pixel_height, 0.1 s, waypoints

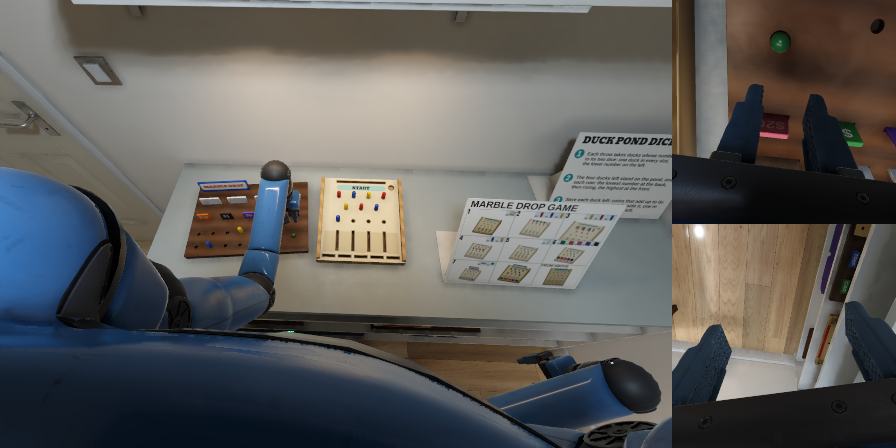R 479 749 -3, 0 100 0, -31 0 95, 94. L -159 791 481, 0 100 0, -100 0 -1, 34. Base. Camera 876, 0 87 50, 100 0 0

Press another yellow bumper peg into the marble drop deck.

R538383127 L279218080499504501500 B499500500
